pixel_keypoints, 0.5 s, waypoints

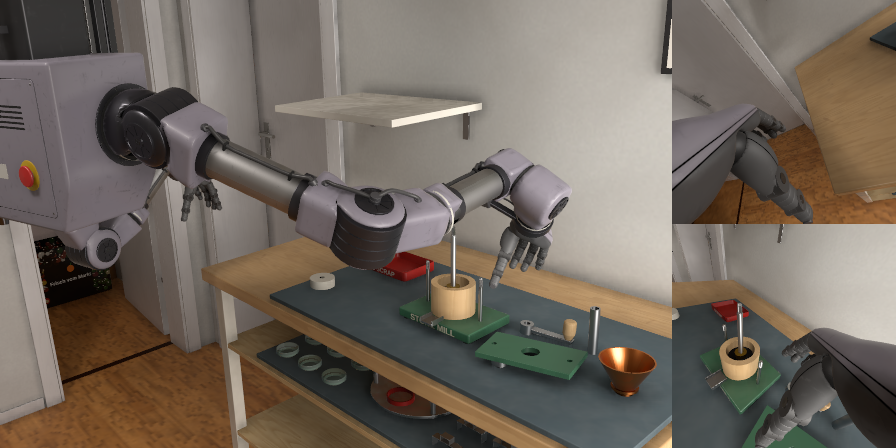R 306 86 1240, -27 86 43, 45 -28 85, 96, tips 15 -12 123, 26 104 125, 5 106 126, -16 106 122, -39 100 104. L -360 -34 1789, 5 95 30, -57 28 -78, 96, tips 15 12 123, 26 -105 124, 5 -106 125, -16 -106 122, -40 -102 103. Base. Camera 641, -5 -95 -30

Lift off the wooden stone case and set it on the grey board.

R644409580614502572620475572t500500500i500501500m500500500r500500500l500502499 L360414500 B500500500
